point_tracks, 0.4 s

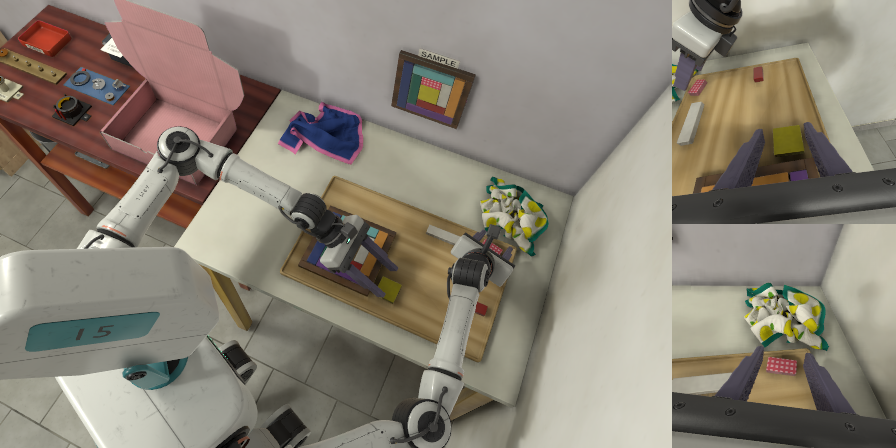R 390 48 1188, 47 -21 86, 77 56 -29, 62. L 116 131 1140, 67 61 41, -46 78 -42, 62. Base. Camera 1131, 0 -47 -89
0: (483.4, 255.6, 1.085)
1: (479.2, 233.1, 1.200)
2: (508.3, 252.4, 1.176)
10: (350.5, 248.4, 1.091)
11: (376.7, 293.2, 1.123)
12: (391.2, 264.3, 1.157)
base: (0.000, 0.000, 0.000)

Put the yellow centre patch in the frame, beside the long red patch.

0: (483.4, 255.6, 1.085)
1: (479.1, 233.0, 1.200)
2: (508.3, 252.3, 1.176)
10: (351.9, 251.0, 1.089)
11: (377.9, 295.7, 1.123)
12: (392.4, 266.7, 1.157)
